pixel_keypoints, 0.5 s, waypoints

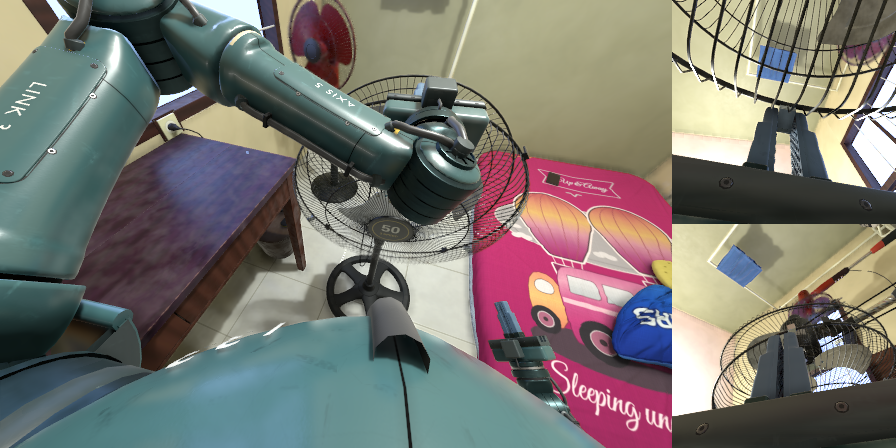R 432 215 590, -7 -86 50, -48 47 74, 3. L 136 -192 335, 24 -74 62, -97 -19 16, 14. Base. Head 11 49. Camera 1245, 0 -66 -75

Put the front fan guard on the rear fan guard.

R686701500670619494659623504 L591331633583281601598284607 B500500500 E500499
